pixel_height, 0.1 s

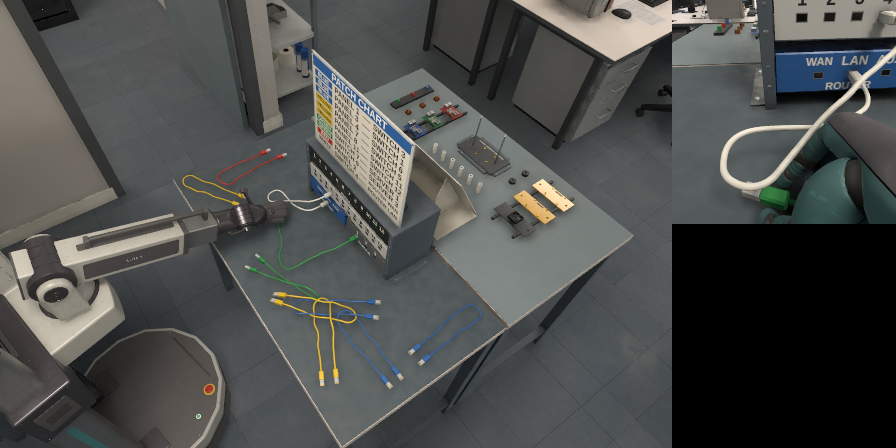R -221 1386 1098, -14 79 60, 98 1 21, 8, tips 16 29 122, 15 66 123, 6 36 87, -8 31 79, -18 32 70. Base. Camera 1400, 0 80 59, 100 0 0

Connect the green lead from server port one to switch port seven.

R274207012500500500494t499504500i501496499m500500499r500500499l500500500
